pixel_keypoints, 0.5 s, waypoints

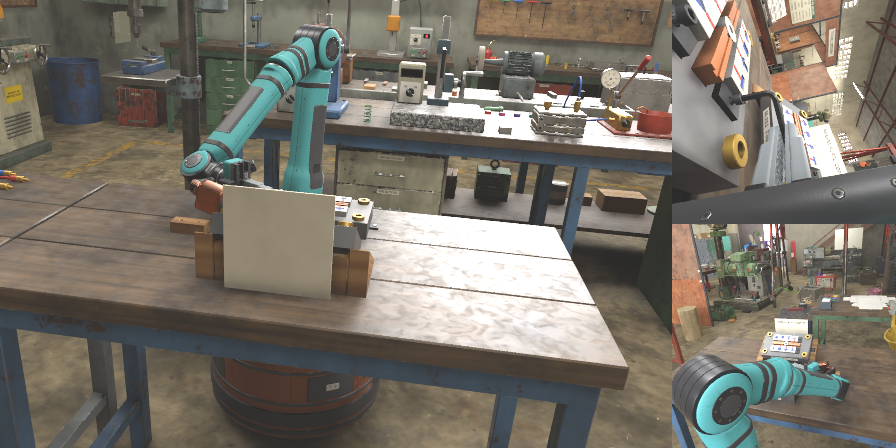R -160 -71 1364, 79 26 -56, 5 -93 -36, 5. Base. Camera 524, 5 -93 -36

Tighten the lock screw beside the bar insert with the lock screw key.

R393433500429465503429438498 B500500500
